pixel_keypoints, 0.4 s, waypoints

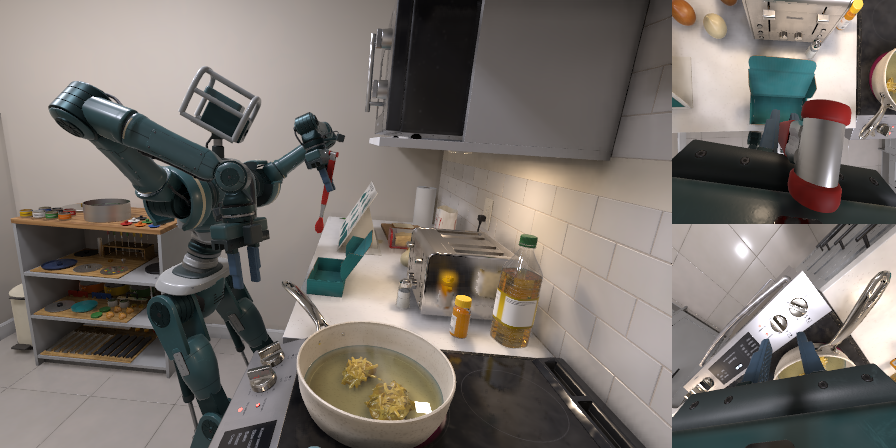R -182 113 708, 9 98 15, 54 -17 82, 36. L -17 -116 1098, 35 93 10, -27 21 -94, 13. Base. Camera 470, 6 -97 -24

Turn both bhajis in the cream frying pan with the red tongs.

R403495500400587500421575500 L480391500492444504495443496 B511428495
